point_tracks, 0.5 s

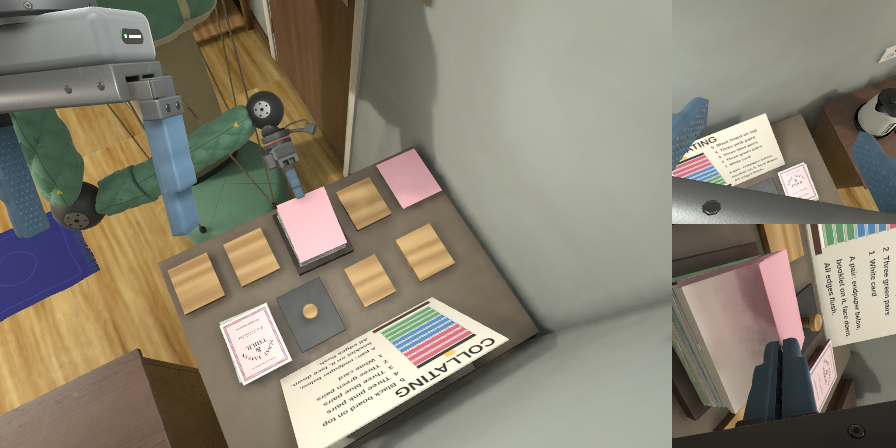R -90 -74 1028, 36 91 19, 24 11 -97, 1. L -159 -6 289, 10 92 37, -98 2 21, 110. Base. Camera 1859, 2 -38 -93
0: (278.7, 145.4, 1.005)
1: (297.3, 192.2, 1.038)
2: (298.6, 192.5, 1.018)
10: (39.2, 20.6, 0.245)
11: (22.4, 216.7, 0.302)
12: (188.0, 212.5, 0.276)
base: (0.000, 0.000, 0.000)

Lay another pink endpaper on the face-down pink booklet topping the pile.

0: (280.1, 151.0, 1.016)
1: (295.9, 194.3, 1.076)
2: (297.8, 196.5, 1.058)
10: (39.5, 21.2, 0.245)
11: (22.8, 217.2, 0.302)
12: (188.3, 212.9, 0.276)
